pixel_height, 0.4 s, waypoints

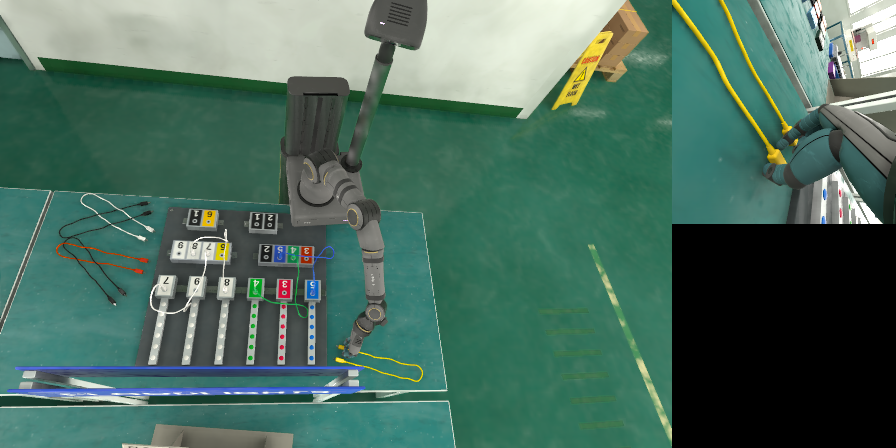R 241 1366 233, -33 94 7, -20 0 -98, 12, tips 13 22 104, 13 57 105, 6 36 62. Base. Camera 1366, 13 88 46, 99 -15 0

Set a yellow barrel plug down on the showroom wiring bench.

R344347000500502500491t500507500i501492500m500500499 B500500500
